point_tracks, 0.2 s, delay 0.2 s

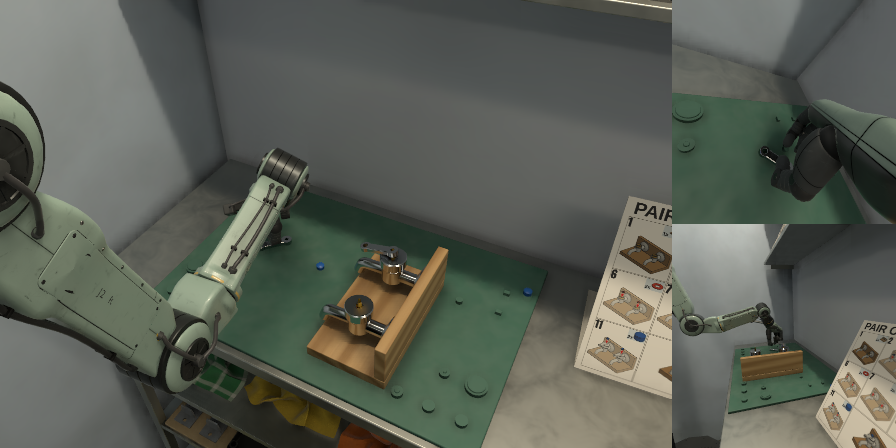R -134 19 1181, 4 75 66, -31 -62 73, 7, tips 22 38 129, 24 75 131, 8 53 89, -13 48 79. Base. Camera 841, -3 -75 -66
0: (262.8, 186.1, 1.102)
1: (271.5, 236.5, 1.171)
2: (268.5, 228.2, 1.190)
3: (0.022, 0.038, 0.129)
4: (0.024, 0.075, 0.131)
5: (0.008, 0.053, 0.089)
6: (-0.013, 0.048, 0.079)
base: (0.000, 0.000, 0.000)

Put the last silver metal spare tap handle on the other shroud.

0: (261.8, 187.9, 1.106)
1: (270.2, 237.9, 1.175)
2: (267.2, 229.4, 1.195)
